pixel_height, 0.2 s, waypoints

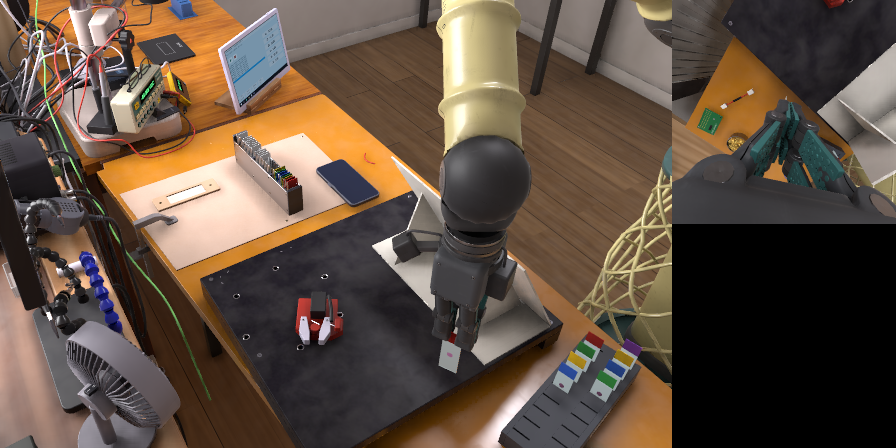R 143 604 479, 0 100 0, 53 0 85, 0. Base. Camera 824, 0 67 74, 100 1 0

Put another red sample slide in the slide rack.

R427302220500488501499 B501500500
